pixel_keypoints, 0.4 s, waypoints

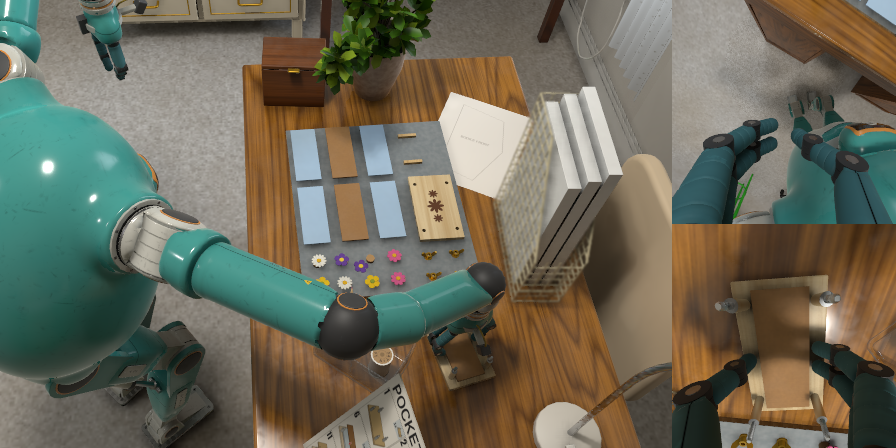R 241 229 1347, -4 55 83, -96 23 -19, 60, tips 0 -39 145, 12 38 146, -12 39 146. L -418 -299 1304, -6 54 84, 51 74 -44, 14, tips 0 16 146, 12 -14 147, -12 -14 147. Base. Camera 1271, 5 -54 -84

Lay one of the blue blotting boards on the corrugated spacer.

R632631499641663499599680498t500496500i500503500m500503500 L267190500286274499278256501t500501500i500499500m500499500 B500500500
